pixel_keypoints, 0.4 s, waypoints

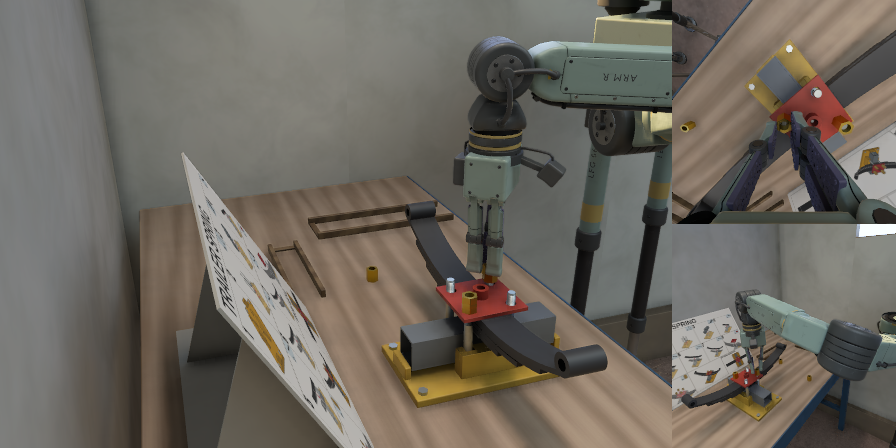R 201 44 849, 3 92 38, -45 36 -82, 17. Base. Camera 515, -3 -92 -39

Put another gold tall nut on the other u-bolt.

R657418503660542492643549515 B500500500
